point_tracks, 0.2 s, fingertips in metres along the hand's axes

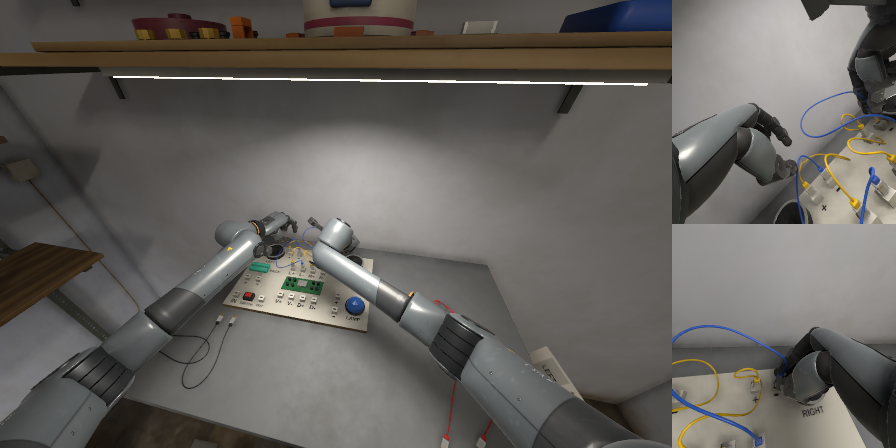R 6 97 789, -28 64 71, 68 -39 62, 0, tips 17 38 123, 24 54 126, 6 49 123, -14 42 56. L -162 34 784, 25 44 86, -44 85 -31, 11, tips 17 -27 124, 25 -66 125, 6 -44 75, -13 -40 67. Base. Head 0 36. Camera 1470, 0 -81 -59
0: (347.7, 229.6, 0.703)
1: (334.7, 252.0, 0.783)
2: (338.5, 249.3, 0.795)
3 thumb: (0.017, 0.038, 0.123)
4 index: (0.024, 0.054, 0.126)
5 middle: (0.006, 0.049, 0.123)
6 ring: (-0.014, 0.042, 0.056)
10: (271.8, 216.9, 0.681)
11: (286.4, 236.6, 0.779)
12: (290.8, 229.1, 0.789)
13 thumb: (0.017, -0.027, 0.124)
14 index: (0.025, -0.066, 0.125)
15 middle: (0.006, -0.044, 0.075)
16 ring: (-0.013, -0.040, 0.067)
base: (0.000, 0.000, 0.000)
head: (0.002, 0.629)

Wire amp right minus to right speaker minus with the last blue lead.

0: (346.6, 229.3, 0.707)
1: (335.3, 252.2, 0.787)
2: (338.9, 249.3, 0.799)
3 thumb: (0.024, 0.061, 0.114)
4 index: (0.022, 0.029, 0.114)
6 ring: (-0.013, 0.042, 0.056)
14 index: (0.026, -0.066, 0.125)
